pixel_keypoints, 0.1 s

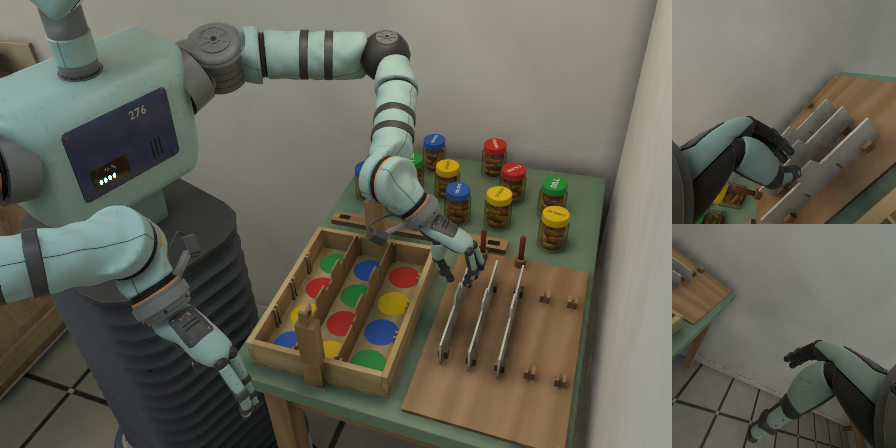R -135 189 728, 9 78 62, 75 36 -56, 81, tips 13 -10 103, 18 89 104, 3 90 105. L 199 87 992, 20 80 57, -90 -7 43, 14, tips 13 -26 104, 18 -53 105, 4 -53 105. Base. Camera 1624, -9 -78 -62

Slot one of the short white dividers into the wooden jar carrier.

R364632500361704500415768500 L611507514608591514631595512t500500500i500500500m500500500 B500500500
